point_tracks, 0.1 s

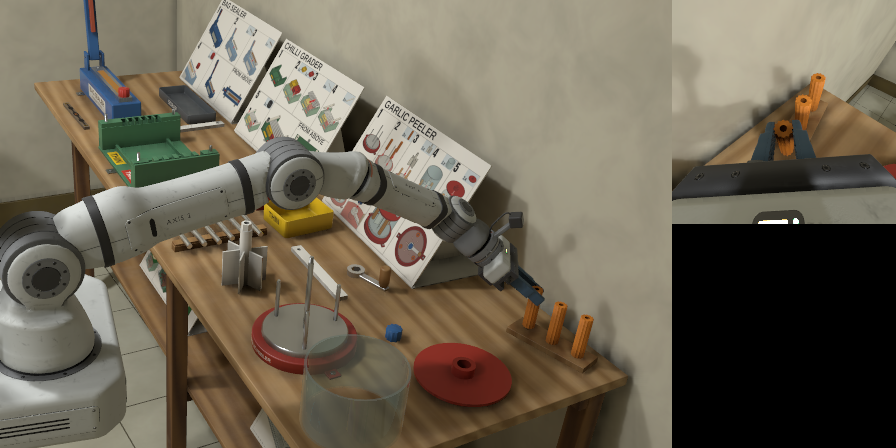R 384 134 1621, 75 64 18, -17 44 -88, 22. Camera 933, 9 -88 -47
0: (490.8, 253.3, 1.599)
1: (534.9, 287.5, 1.640)
2: (535.8, 298.8, 1.603)

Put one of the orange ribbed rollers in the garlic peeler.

0: (492.9, 241.4, 1.587)
1: (537.6, 278.9, 1.618)
2: (538.1, 284.3, 1.600)
